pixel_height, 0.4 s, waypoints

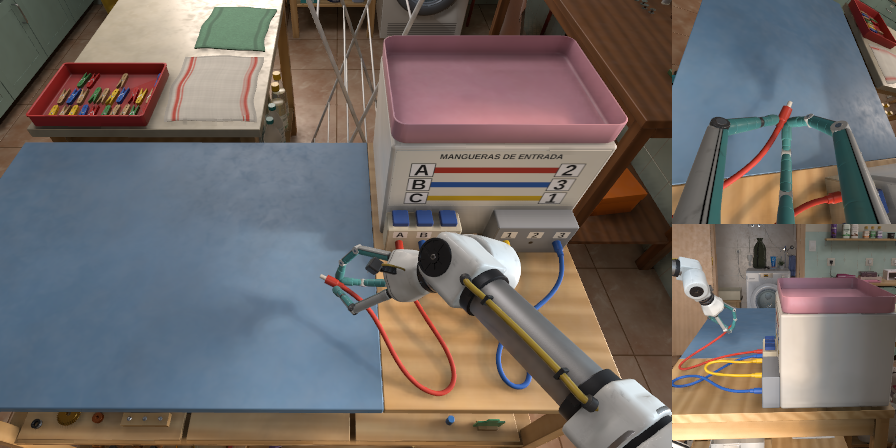R 8 671 378, -63 71 32, 44 0 90, 6, tips 0 -14 197, 7 7 197, 0 5 195. Camera 771, 0 79 61, 100 0 0

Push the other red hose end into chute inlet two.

R401277103499534500524t500526490i472481484m522482486
